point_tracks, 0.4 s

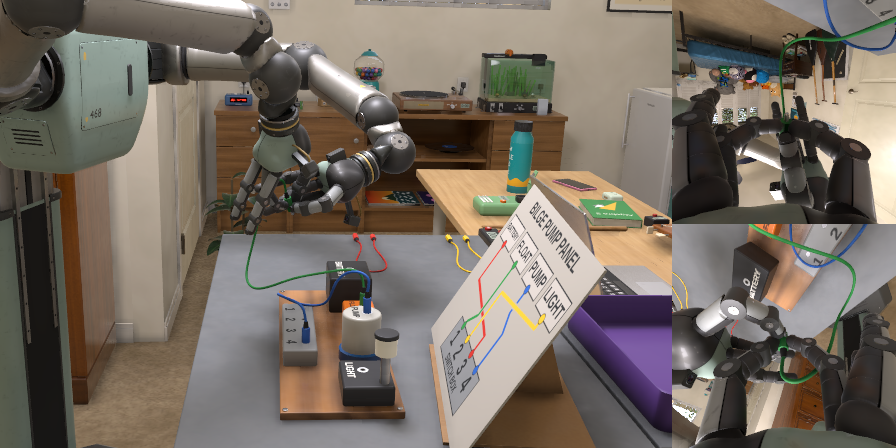R -79 -41 1321, 4 74 67, -79 43 -43, 5, tips 0 -14 145, 23 90 139, 0 10 147, -23 89 140. L -81 -27 1332, -80 44 -42, 55 23 -80, 5, tips 0 14 128, 23 -77 145, 0 -9 130, -23 -77 145. Base. Camera 551, 3 -96 -28
0: (281.0, 139.5, 1.241)
1: (293.6, 195.1, 1.326)
2: (281.1, 201.5, 1.315)
3: (0.000, -0.014, 0.145)
4: (0.023, 0.090, 0.139)
5: (0.000, 0.010, 0.147)
6: (-0.023, 0.089, 0.140)
10: (343.6, 177.5, 1.382)
11: (290.6, 208.8, 1.322)
12: (283.2, 205.5, 1.342)
13: (0.000, 0.014, 0.128)
14: (0.023, -0.077, 0.145)
15: (0.000, -0.009, 0.130)
16: (-0.023, -0.077, 0.145)
base: (0.000, 0.000, 0.000)

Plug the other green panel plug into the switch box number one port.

0: (280.7, 139.3, 1.240)
1: (292.1, 195.6, 1.325)
2: (282.2, 200.6, 1.316)
3: (0.000, 0.017, 0.126)
4: (0.023, 0.084, 0.143)
5: (0.000, -0.036, 0.110)
6: (-0.023, 0.083, 0.142)
10: (343.9, 177.6, 1.382)
11: (291.2, 208.9, 1.322)
12: (283.3, 205.5, 1.343)
13: (0.000, 0.015, 0.128)
15: (0.000, -0.010, 0.131)
